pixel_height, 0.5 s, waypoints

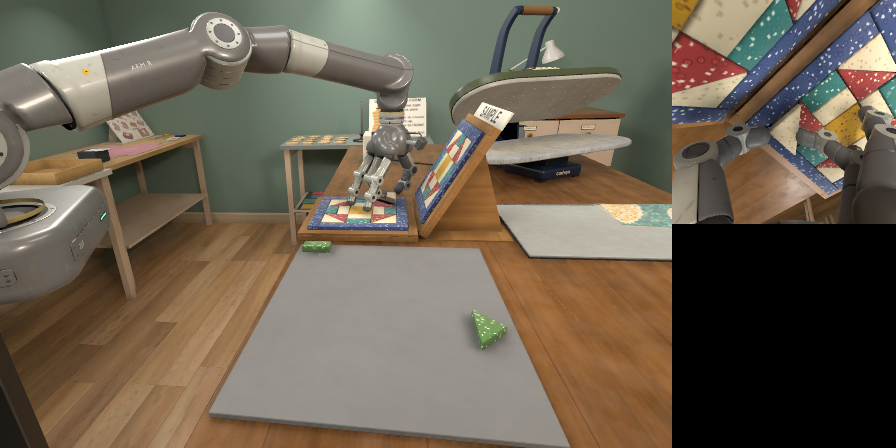R 127 293 953, -1 100 0, -80 -1 -61, 30, tips 0 -29 158, 30 103 172, 0 25 161, -30 103 172. Base. Camera 340, -1 36 93, 100 4 0

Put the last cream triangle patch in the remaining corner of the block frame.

R389198035500501500485t500503499i500512493m500496498r500512493 B500500500
